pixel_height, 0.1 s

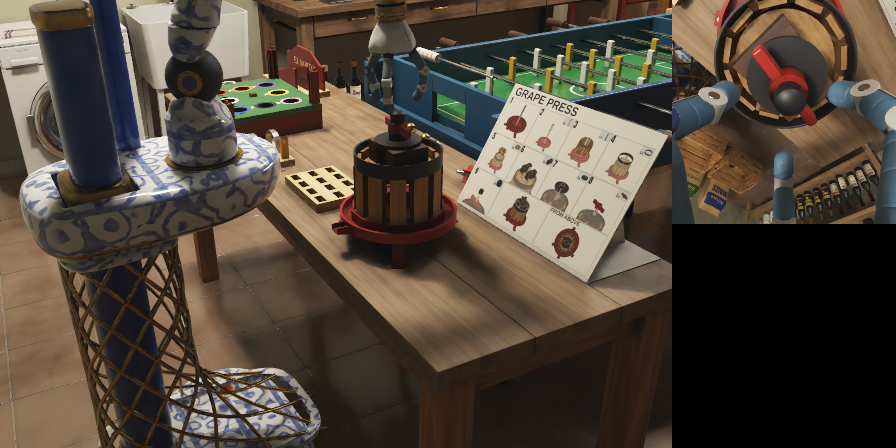R 99 401 1356, 3 100 -2, 70 -4 -71, 75, tips 0 -45 147, 39 23 146, -39 22 146. Base. Camera 707, -2 45 89, 100 4 0

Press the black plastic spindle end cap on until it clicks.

R378079342500500500499t500500501i501500500m501500500
